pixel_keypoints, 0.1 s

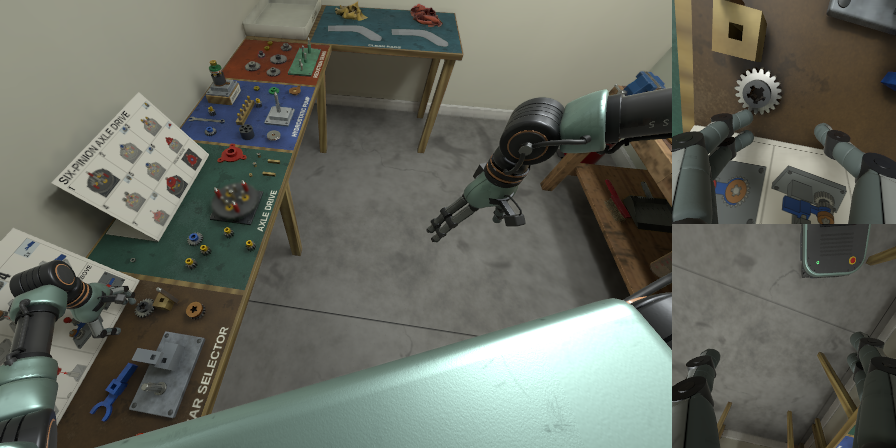R 275 1 585, 0 56 83, -97 21 -14, 126, tips 0 -75 146, 12 74 147, -12 74 147. L -577 245 748, 0 55 83, 3 83 -55, 61, tips 0 40 145, 12 -39 146, -12 -39 146. Base. Camera 807, 0 -56 -83

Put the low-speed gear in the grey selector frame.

R656443500 L257608507285655503293606508t500500500i500499500m500499500 B500500500
